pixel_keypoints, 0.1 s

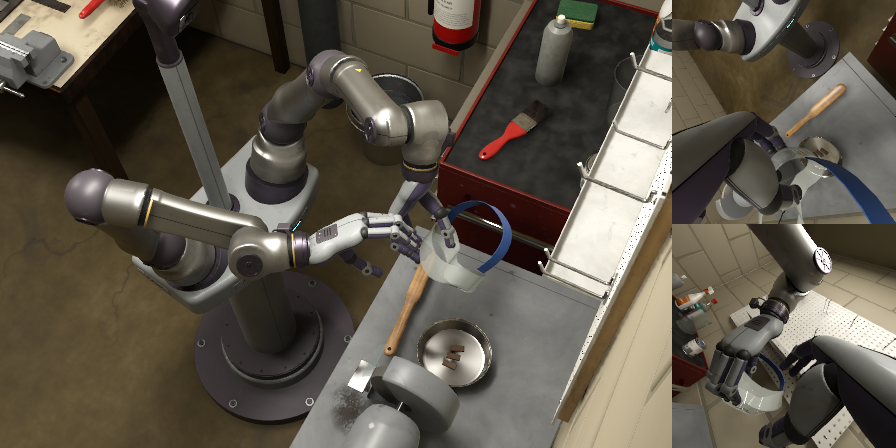R 99 51 1386, 82 41 39, 56 -67 -48, 82, tips 17 2 137, 27 101 138, 5 101 138, -16 102 134. L 184 41 1463, 52 84 18, 72 -31 -62, 40, tips 17 -21 137, 25 -76 138, 6 -78 138, -14 -78 134. Camera 2432, -7 -54 -84

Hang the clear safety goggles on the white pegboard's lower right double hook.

R501501502542570499574511500t500500500i500500499r500500500 L562445498600526502582532498t499482496i499509498m500506499r500503499
